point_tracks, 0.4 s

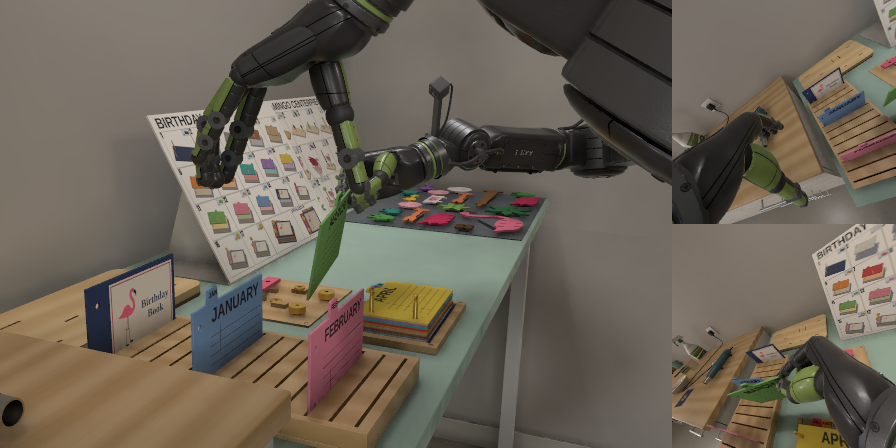R 17 -37 937, -39 53 -75, -90 -7 42, 0, tips 13 41 124, 17 52 125, 7 44 64, -10 41 57, -22 41 51. L -39 -40 565, -2 97 23, 96 8 -27, 96, tips 15 12 123, 21 -106 124, 4 -106 125, -13 -107 122, -28 -104 102. Base. Camera 331, 2 -97 -23
0: (378.5, 154.9, 1.027)
1: (354.4, 195.7, 0.933)
2: (340.9, 194.9, 0.941)
3: (0.013, 0.041, 0.124)
4: (0.017, 0.052, 0.125)
5: (0.007, 0.044, 0.064)
6: (-0.010, 0.041, 0.057)
7: (-0.022, 0.041, 0.051)
10: (287.6, 20.0, 0.537)
11: (356.3, 178.4, 0.549)
12: (221.9, 169.4, 0.581)
13: (0.015, 0.012, 0.123)
14: (0.021, -0.106, 0.124)
15: (0.004, -0.106, 0.125)
16: (-0.013, -0.107, 0.122)
17: (-0.028, -0.104, 0.102)
base: (0.000, 0.000, 0.000)

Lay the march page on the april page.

0: (382.0, 154.2, 1.061)
1: (368.5, 192.3, 0.962)
2: (356.7, 197.2, 0.972)
3: (0.020, 0.065, 0.113)
4: (0.021, 0.027, 0.113)
5: (0.007, 0.045, 0.063)
6: (-0.010, 0.042, 0.056)
7: (-0.021, 0.040, 0.052)
10: (286.8, 20.4, 0.537)
11: (355.5, 178.7, 0.549)
12: (221.2, 169.7, 0.581)
